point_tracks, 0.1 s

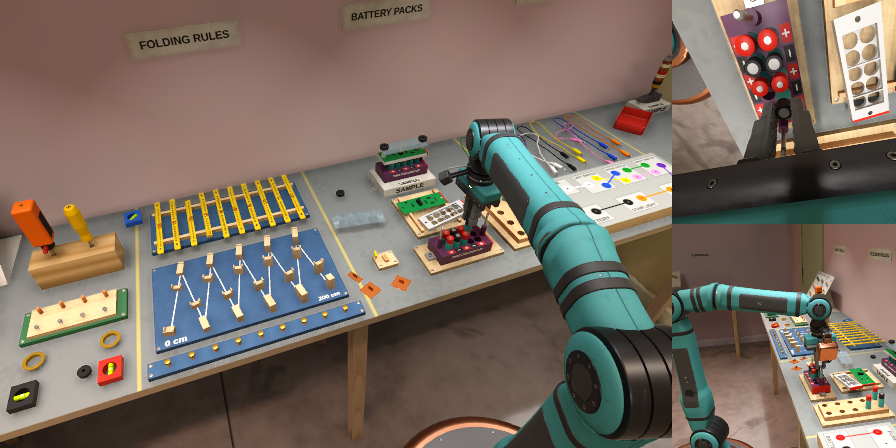R 330 -14 1061, 2 74 67, -34 -63 70, 16. Camera 809, -2 -74 -67
0: (479.3, 177.8, 0.980)
1: (473.3, 221.9, 1.049)
2: (465.2, 212.8, 1.074)

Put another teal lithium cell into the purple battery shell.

0: (477.5, 184.8, 0.994)
1: (470.9, 227.0, 1.065)
2: (464.6, 219.7, 1.085)
